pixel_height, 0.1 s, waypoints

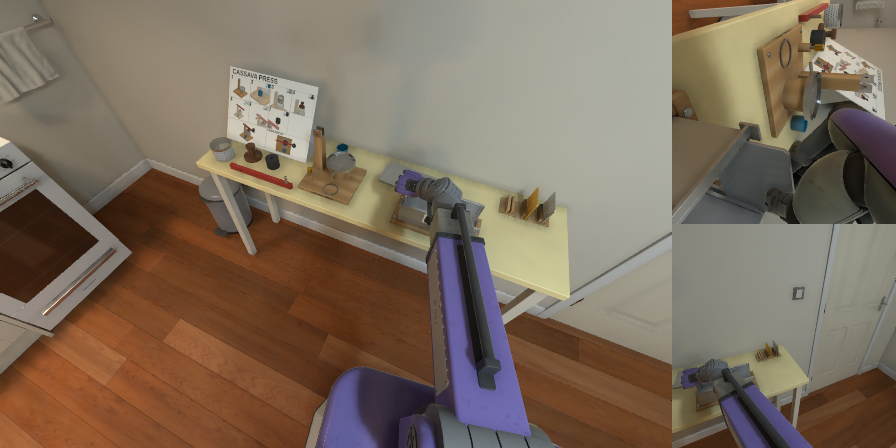R 250 695 672, 35 68 65, -91 7 42, 0, tips 15 41 122, 23 55 121, 7 54 122, -8 28 65, -17 31 57. Base. Head 16 53. Camera 817, 0 80 60, 100 0 0

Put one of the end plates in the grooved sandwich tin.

R407193096499500501500t502514494i499495498m499492496r500500499l501500501 B500500499 E499500
